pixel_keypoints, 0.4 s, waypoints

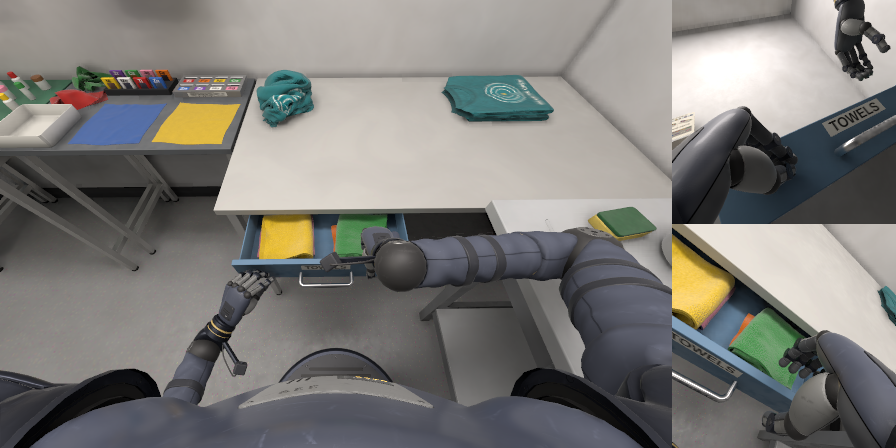R 75 83 575, -1 56 83, -1 -83 56, 57, tips 14 11 124, 21 83 126, 4 83 125, -13 83 122, -28 85 110. L -179 149 654, 56 -46 69, -19 74 64, 0, tips 14 -40 124, 21 -50 125, 4 -50 125, -12 -49 121, -26 -52 109. Base. Head 0 56. Camera 1376, 0 -56 -83

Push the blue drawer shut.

R538511501532577497530528504t500500500i500500500m500500500r500500500l500500500 L399612529434569528433562528t501496499i500499500m500501499r499498501l499500500 B500500500
